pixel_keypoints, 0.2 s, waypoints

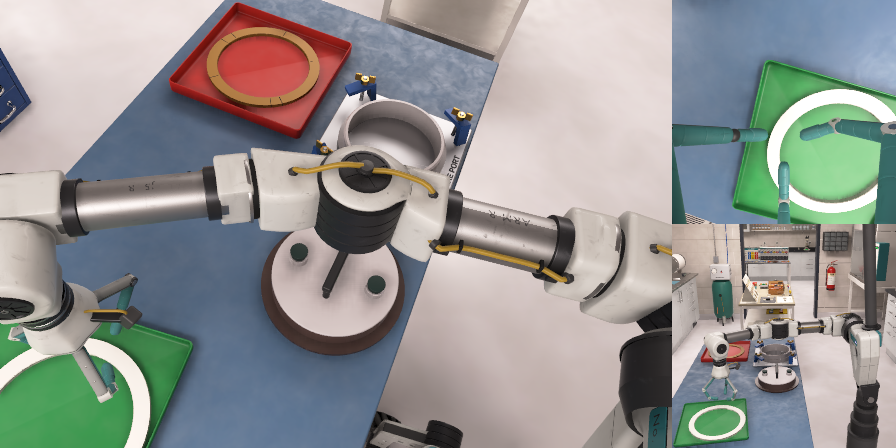R -334 188 727, -8 48 87, -50 74 -46, 47, tips 0 -30 168, 26 15 168, -26 15 168. Base. Camera 794, 10 -51 -85

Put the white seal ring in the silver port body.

R241655509287665506256719509t500500500i500500500m500500500 B500500500
